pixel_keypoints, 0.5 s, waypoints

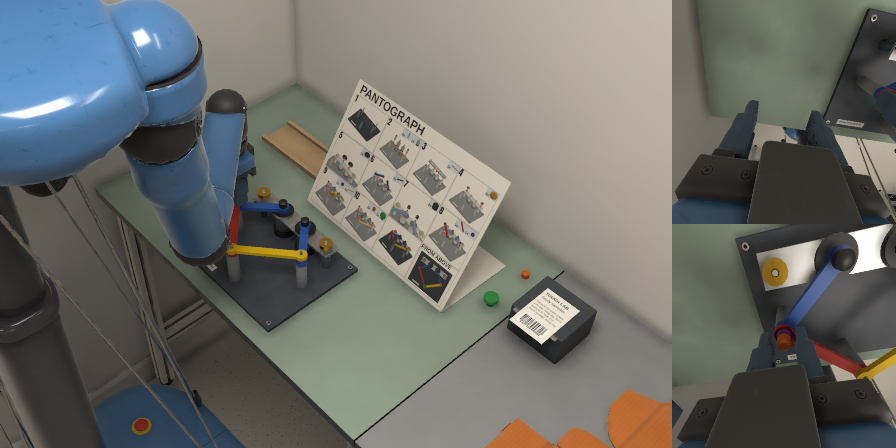R -208 -61 1810, -1 70 71, 67 54 -52, 28. L -335 -169 1846, 0 70 71, 67 53 -52, 60. Base. Camera 2146, 0 -70 -72

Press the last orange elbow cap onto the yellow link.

R405389469400447472417466470 L334311500 B500500500
